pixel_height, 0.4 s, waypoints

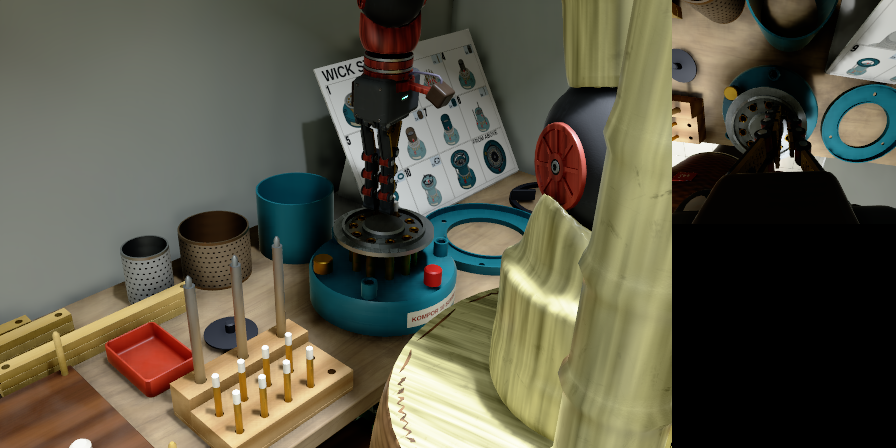R 63 423 891, -2 100 1, 57 0 82, 7. Camera 564, 0 46 89, 100 1 0

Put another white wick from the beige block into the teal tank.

R382196142500500500515
